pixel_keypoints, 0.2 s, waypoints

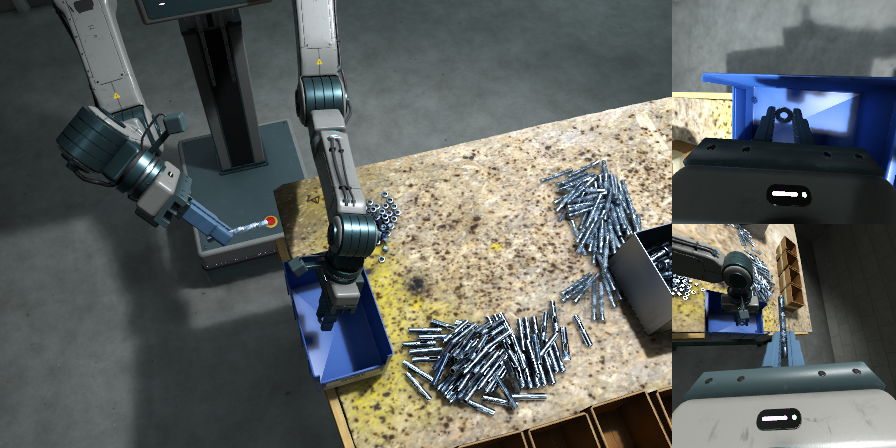R -161 14 821, 73 59 35, 17 33 -93, 8. L -21 178 1097, -24 77 60, -26 -64 72, 24. Camera 1999, 0 -50 -87

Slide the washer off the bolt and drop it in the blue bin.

R316436500386509495386516505 L501599532485657521488669537
